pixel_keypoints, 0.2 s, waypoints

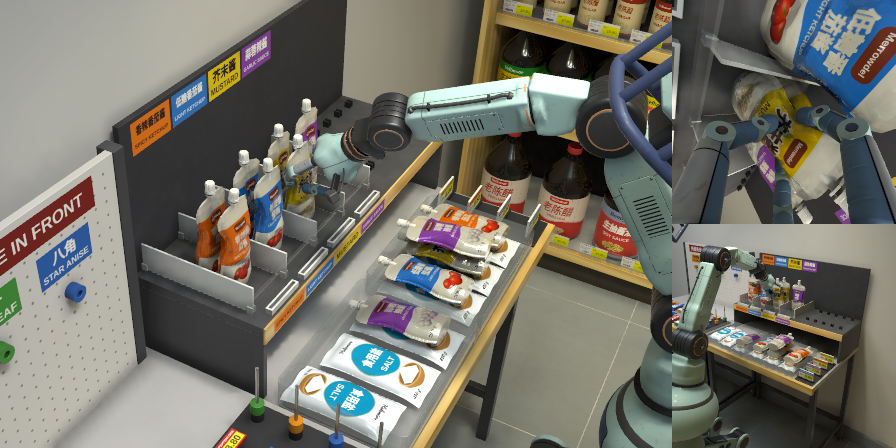R -61 -80 1675, -60 35 72, -59 -80 -11, 40, tips 0 -15 146, 23 10 147, -39 20 147. Base. Camera 1214, 4 -80 -60

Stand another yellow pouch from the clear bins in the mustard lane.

R506397501474450501459421502t500500500i495500499m505500499 B500500500
